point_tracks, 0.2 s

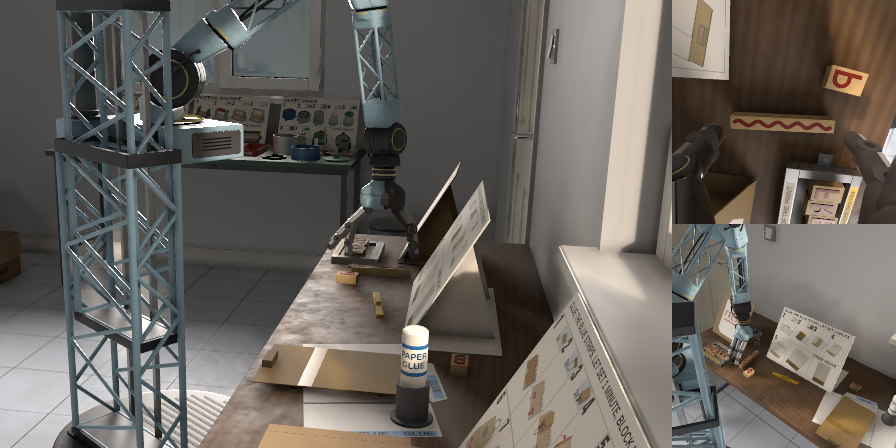R 114 64 1945, -3 99 14, -100 -4 7, 141, tips 0 -82 176, 30 124 157, 0 82 178, -30 124 157. Base. Camera 581, 2 -97 -23
0: (381.9, 200.9, 1.928)
1: (412.3, 249.5, 1.939)
2: (348.4, 247.0, 1.951)
3: (0.000, -0.082, 0.176)
4: (0.030, 0.124, 0.157)
5: (0.000, 0.082, 0.178)
6: (-0.030, 0.124, 0.157)
base: (0.000, 0.000, 0.000)

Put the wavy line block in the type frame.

0: (382.5, 201.9, 1.925)
1: (415.1, 250.6, 1.938)
2: (346.6, 247.7, 1.951)
3: (0.000, -0.090, 0.177)
4: (0.030, 0.124, 0.158)
5: (0.000, 0.091, 0.178)
6: (-0.030, 0.125, 0.157)
